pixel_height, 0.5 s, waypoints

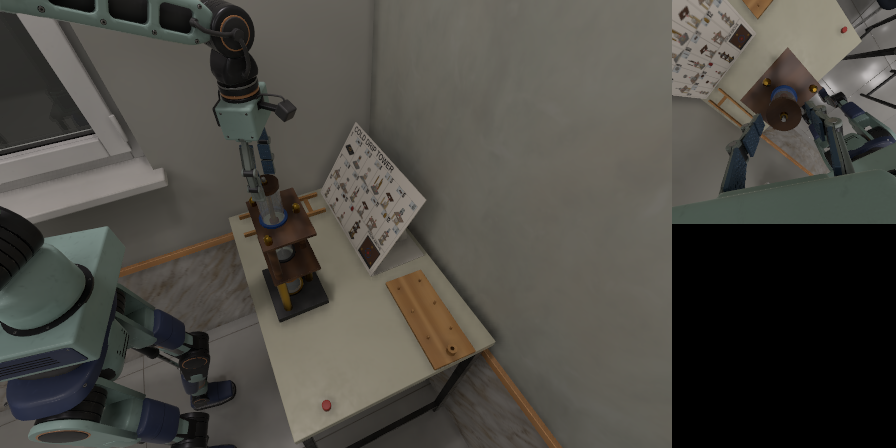R -167 440 524, 0 100 0, -11 0 -99, 74. Base. Camera 874, -3 74 67, 100 4 0

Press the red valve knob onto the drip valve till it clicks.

R260171452 B500500500
